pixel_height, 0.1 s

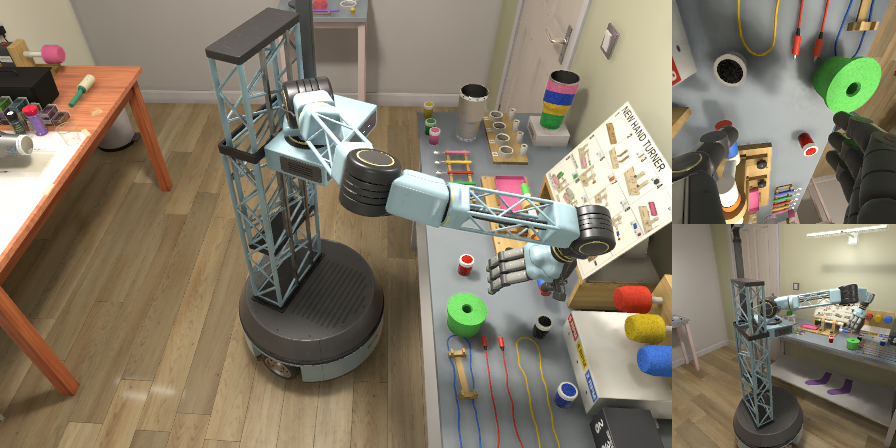R 436 1004 790, -23 93 27, -97 -24 2, 123, tips 0 -74 176, 30 73 178, 0 72 178, -30 73 178. Base. Camera 1132, -2 70 71, 100 3 0

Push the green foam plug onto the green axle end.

R510281125456493513493t500506502i500493501m500493501r500493501 B500500500
